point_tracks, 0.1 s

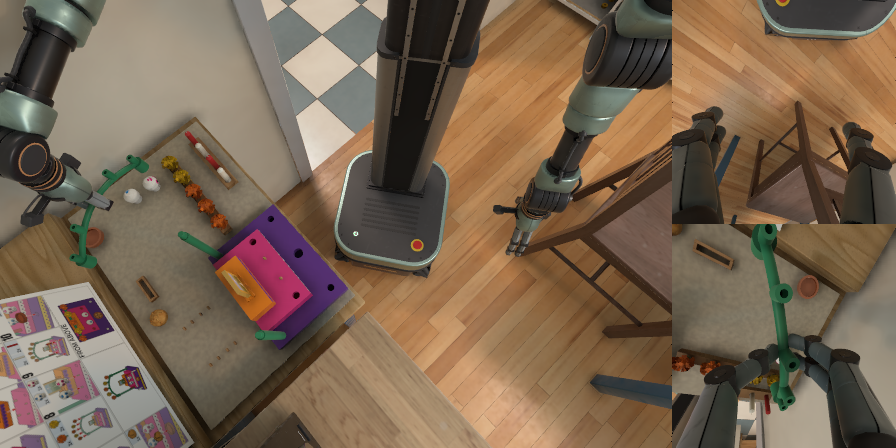R -476 -44 704, -16 22 96, -93 -37 -6, 6, tips 0 -12 144, 12 11 146, -12 11 146. L 493 6 980, 20 29 94, 22 -95 24, 126, tips 0 75 145, 12 -74 147, -12 -74 147. Base. Camera 1592, -7 -30 -95
0: (56.0, 179.7, 0.589)
1: (98.7, 202.9, 0.705)
2: (85.7, 197.8, 0.704)
3: (0.000, -0.012, 0.144)
4: (0.012, 0.011, 0.146)
5: (-0.012, 0.011, 0.146)
10: (529.2, 211.0, 0.868)
11: (518.0, 200.1, 0.998)
12: (513.0, 250.8, 0.962)
13: (0.000, 0.075, 0.145)
14: (0.012, -0.074, 0.147)
15: (-0.012, -0.074, 0.147)
base: (0.000, 0.000, 0.000)

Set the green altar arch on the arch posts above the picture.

0: (55.8, 189.5, 0.549)
1: (99.4, 213.4, 0.664)
2: (88.0, 211.3, 0.662)
3: (0.000, -0.001, 0.139)
4: (0.012, 0.002, 0.143)
5: (-0.012, 0.001, 0.142)
10: (529.3, 210.9, 0.868)
11: (518.0, 200.1, 0.998)
12: (513.0, 250.8, 0.962)
